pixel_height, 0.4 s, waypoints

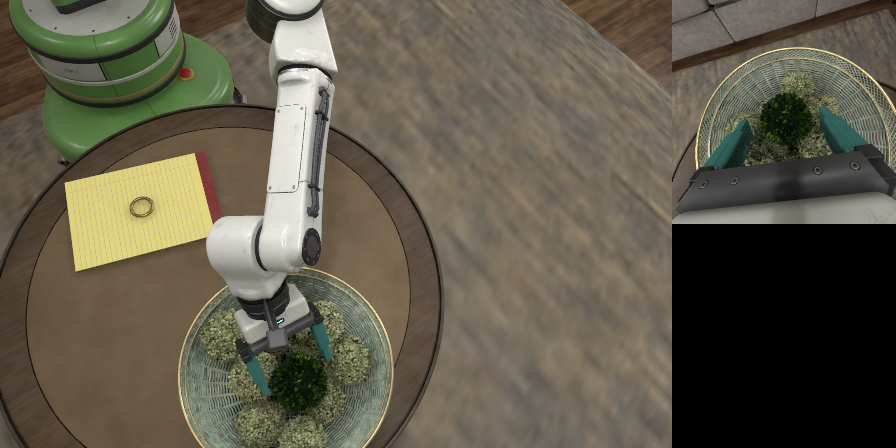R -11 788 155, 30 80 -52, -86 0 -50, 94. Camera 980, 6 89 45, 100 -7 0

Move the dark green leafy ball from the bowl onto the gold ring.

R299384139502497501500
